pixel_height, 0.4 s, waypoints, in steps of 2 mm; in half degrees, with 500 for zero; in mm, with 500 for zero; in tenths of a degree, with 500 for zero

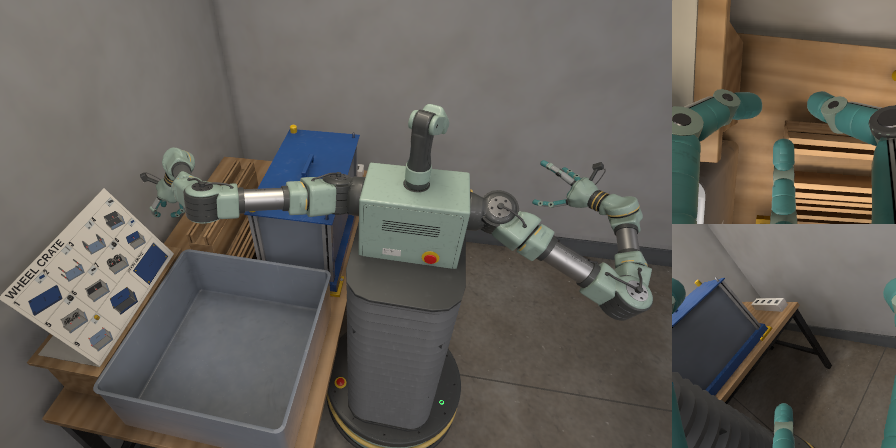R 661 850 1111, -54 13 83, 48 86 17, 142, tips 0 -82 146, 71 41 146, -71 41 146. L -612 957 1119, -46 88 8, -34 -26 90, 39, tips 0 28 147, 23 -14 146, -24 -14 147. Base. Camera 1892, -2 68 73, 100 3 0

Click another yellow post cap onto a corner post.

R548178521500500500500t500499501i500500500m500500500 L147217443499511513500t500499500i499500500m500500500 B500500500
